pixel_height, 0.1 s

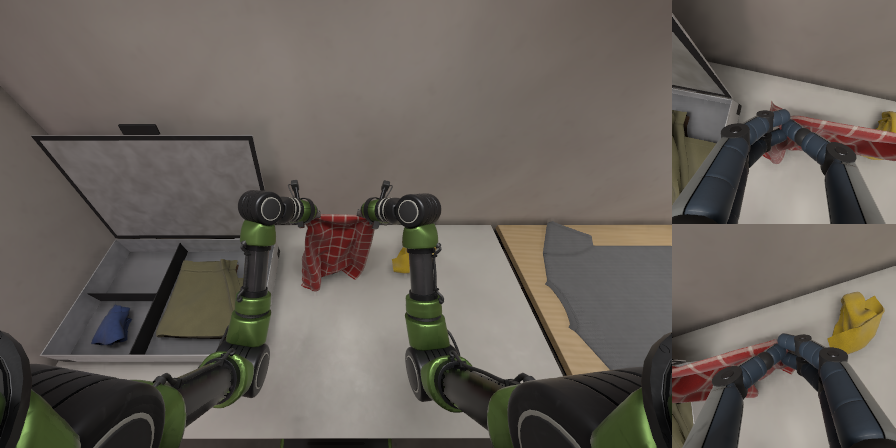R 110 599 492, 0 85 52, 98 11 -18, 0, tips 0 -6 145, 12 2 146, -12 3 147. L -95 597 491, -1 85 52, 99 -5 10, 0, tips 0 6 145, 12 -2 147, -12 -3 146. Base. Head 0 52. Camera 882, 0 79 62, 100 0 0

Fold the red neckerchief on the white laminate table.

R375207322510497498500t500527483i500478488m500478487 L305208322510502500501t500474483i500523487m500519489
